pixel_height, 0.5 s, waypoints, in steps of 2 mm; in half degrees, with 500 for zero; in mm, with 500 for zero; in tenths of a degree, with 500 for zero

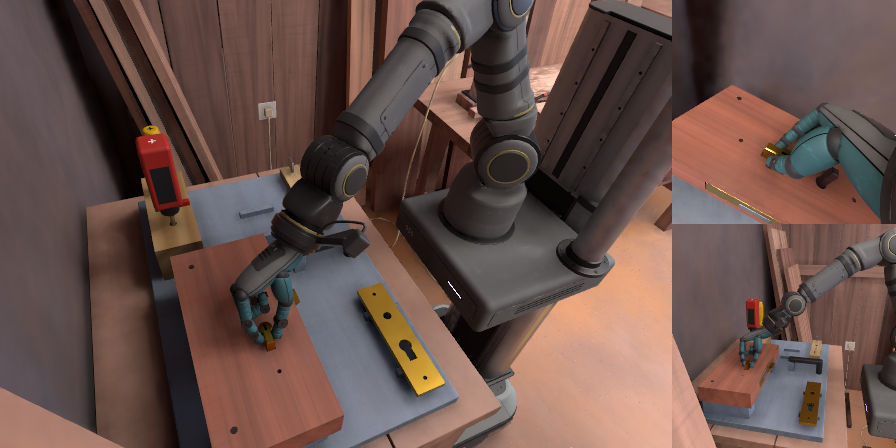R -52 459 279, 12 92 -38, -93 -3 -37, 3, tips 13 29 105, 13 50 106, 5 38 53. Base. Camera 1420, 5 69 72, 100 -7 0

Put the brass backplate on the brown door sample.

R266331481500500500509t500495500i500505500m500500504 B500500500
